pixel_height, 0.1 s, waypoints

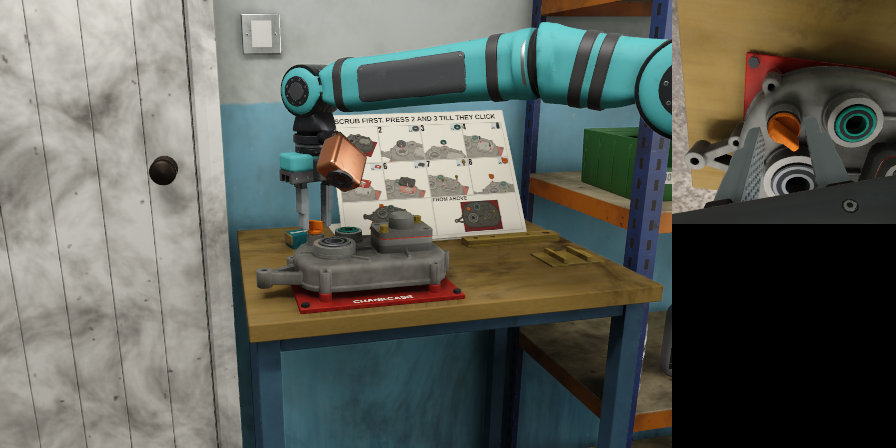R -41 253 993, -1 100 0, 85 1 52, 34. Camera 360, 0 25 97, 100 2 0

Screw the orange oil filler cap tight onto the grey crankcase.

R314220106500476500500
